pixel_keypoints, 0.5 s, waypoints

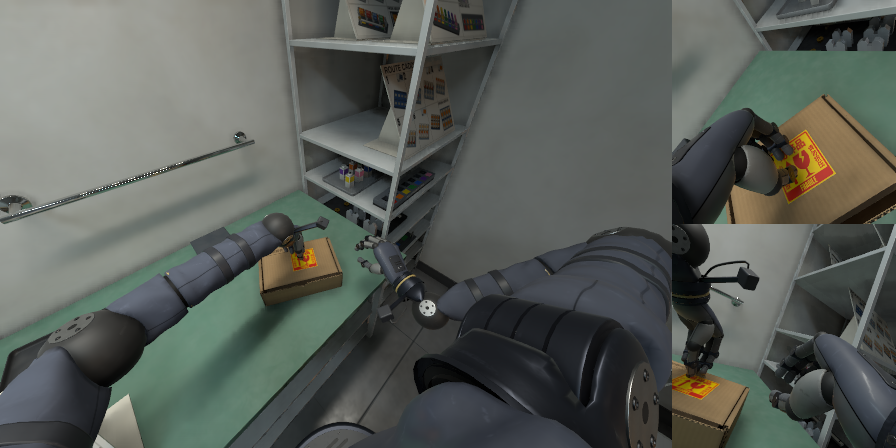R 69 83 620, -53 3 85, -12 -99 -4, 17, tips 15 31 125, 20 63 125, 5 63 125, -13 63 122, -27 65 110. L -110 91 701, 13 76 64, 19 62 -76, 13, tips 15 -33 124, 21 -60 125, 4 -61 125, -13 -61 122, -28 -63 110. Base. Head -34 42. Camera 1442, 0 -75 -67

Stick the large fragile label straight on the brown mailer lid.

R556550500524555500523532500t500500500i500500500m500500500r500499500l500499500 L465499538474544539473536528t500500500i500500500m500500500r500501500l500499500 B500500500
